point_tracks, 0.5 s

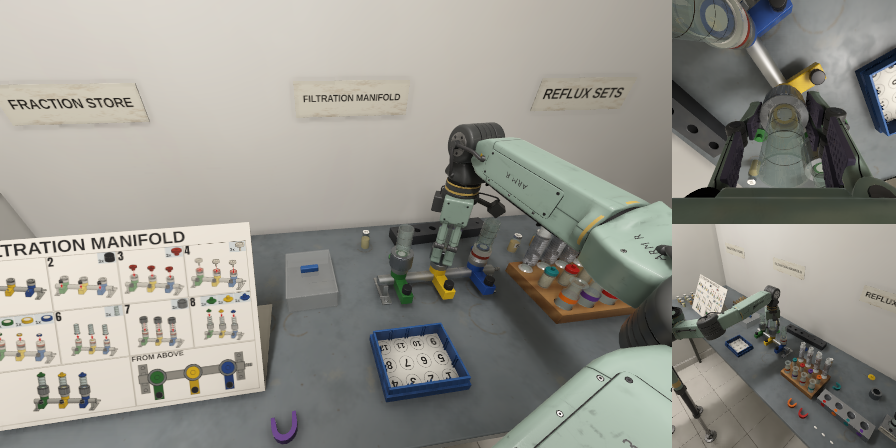R 252 58 602, 0 83 56, -42 51 -75, 50. Base. Camera 1354, 0 -83 -55
0: (456.1, 202.9, 0.535)
1: (444.5, 239.5, 0.628)
2: (441.2, 257.0, 0.575)
base: (0.000, 0.000, 0.000)

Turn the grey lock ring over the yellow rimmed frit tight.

0: (455.6, 202.9, 0.535)
1: (450.7, 243.9, 0.614)
2: (434.0, 252.1, 0.589)
